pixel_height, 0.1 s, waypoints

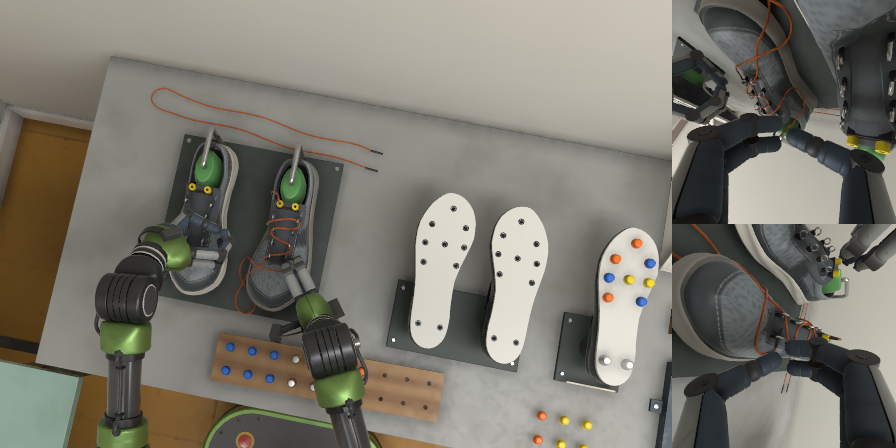R -95 1353 103, -37 50 78, -21 -86 46, 3, tips 0 -11 129, 12 10 131, -12 10 131. L -216 1309 160, 71 63 30, -58 30 76, 4, tips 0 11 129, 12 -10 131, -12 -9 131. Base. Camera 1452, -1 99 13, 100 1 0

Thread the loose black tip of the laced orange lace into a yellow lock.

R290265101513469462501t500500501i500499500m500500500 L223232143500499500501t500501500i500500500m500500500 B499500500
